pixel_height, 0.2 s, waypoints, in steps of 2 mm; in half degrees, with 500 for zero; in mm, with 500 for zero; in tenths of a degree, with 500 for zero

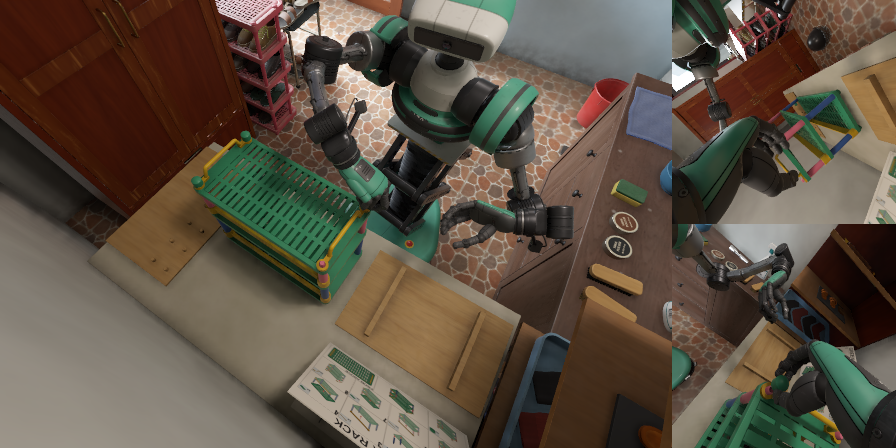R 80 649 396, 0 100 -1, 84 -1 -54, 16, tips 14 31 124, 24 61 126, 6 62 125, -10 43 56, -22 42 51. L 281 706 331, -87 22 -43, 37 -27 -89, 34, tips 15 -22 124, 21 -71 125, 4 -71 125, -13 -72 121, -27 -74 109. Base. Camera 1820, 1 89 46, 100 -1 0

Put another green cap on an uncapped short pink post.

R367199584503500498485t502516495i498489496m500494498r500500500l500500500 L451236557500500500499t500500499i500500500m500500499l500500500 B500500500
